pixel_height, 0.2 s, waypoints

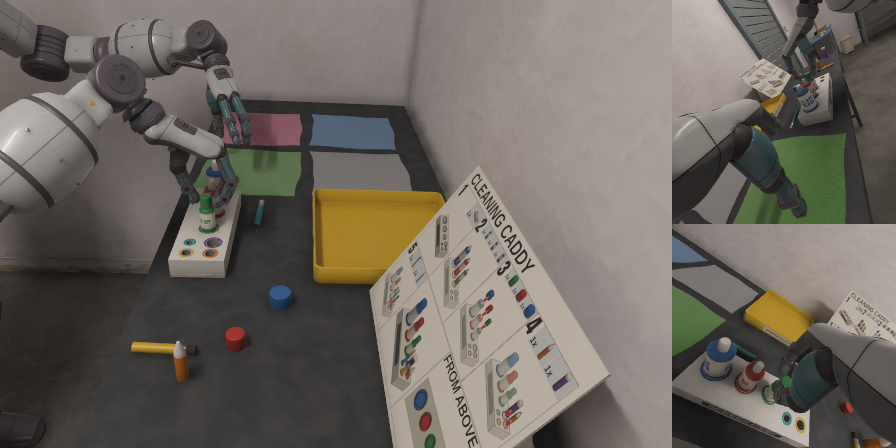R -221 497 860, 6 100 1, 100 -6 2, 25, tips 21 35 153, 30 80 154, 5 81 154. L -236 514 1189, 14 97 -22, -50 26 82, 119, tips 21 14 152, 30 -130 154, 6 -130 154. Base. Camera 611, 3 54 84, 100 -6 0

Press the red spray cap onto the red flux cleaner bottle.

R205193114500500500521t500489500i500512500m500511500 L228134097 B500500500
